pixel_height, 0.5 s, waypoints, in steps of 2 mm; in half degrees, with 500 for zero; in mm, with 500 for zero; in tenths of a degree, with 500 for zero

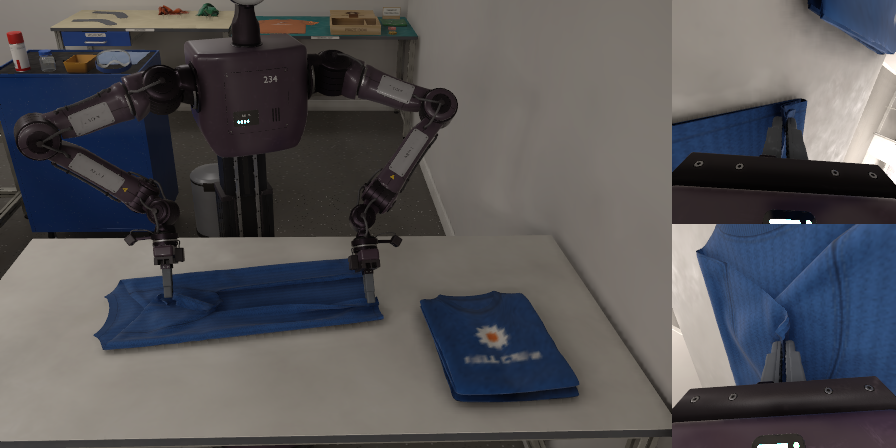R -419 919 1233, 9 84 -54, -14 54 83, 4. L 98 921 1221, 10 77 -63, 13 -64 -76, 5. Base. Camera 1753, 1 50 87, 100 -1 0

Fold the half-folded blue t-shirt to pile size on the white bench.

R167291417503499501513 L369297416505500500513 B500500500
